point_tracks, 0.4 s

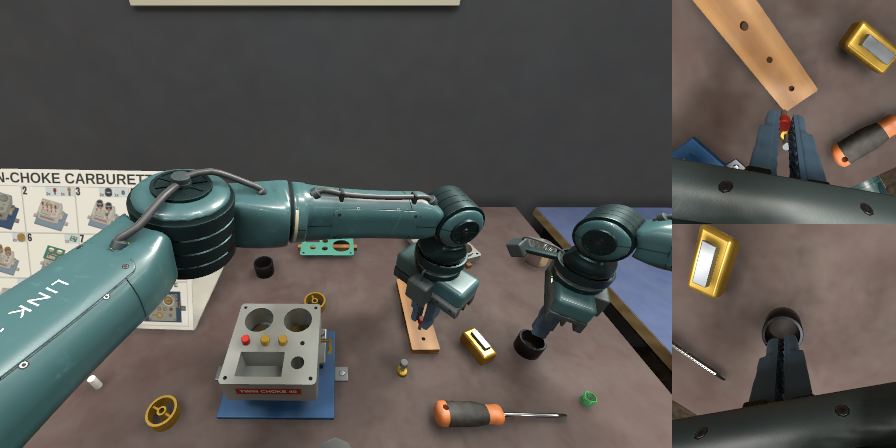R 350 177 519, -1 80 61, 50 -52 69, 4. L 145 156 509, 0 80 61, 65 46 -61, 11. Base. Head 0 37. Camera 519, 0 -80 -60
0: (574.2, 278.3, 0.446)
1: (539.8, 331.8, 0.510)
2: (540.2, 321.4, 0.527)
10: (436.0, 265.0, 0.436)
11: (429.4, 322.1, 0.499)
12: (414.3, 310.2, 0.518)
base: (0.000, 0.000, 0.000)
head: (-0.002, 0.646)

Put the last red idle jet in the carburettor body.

0: (574.2, 278.3, 0.446)
1: (539.9, 332.6, 0.509)
2: (540.3, 320.7, 0.528)
10: (380.9, 238.6, 0.373)
11: (380.8, 307.6, 0.436)
12: (366.7, 295.6, 0.454)
